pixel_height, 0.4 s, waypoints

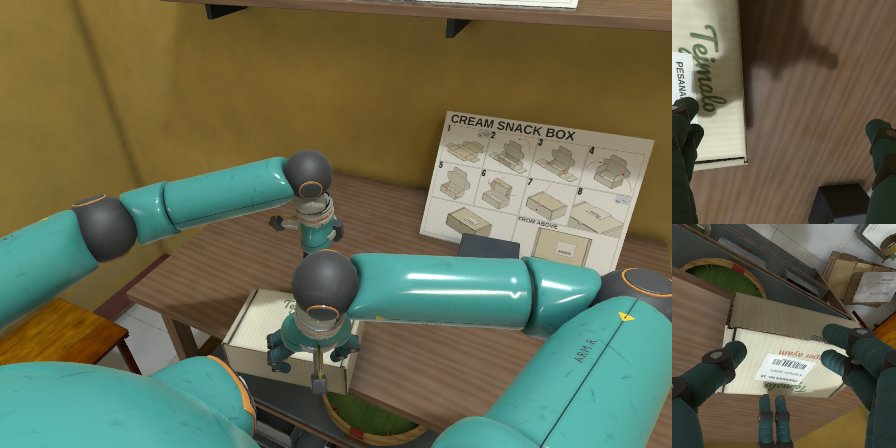R -59 546 407, -15 94 31, -98 -11 -14, 59, tips 0 -39 146, 12 38 147, -12 38 147. L -40 546 607, 6 97 23, 25 -23 94, 126, tips 0 75 145, 12 -74 147, -12 -74 147. Base. Camera 676, -2 59 80, 100 4 0

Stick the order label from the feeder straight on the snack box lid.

R286368093498526508501t500500500i500500500m500500500 L321260132501500500500t500500500i500500500m500500500 B500500500
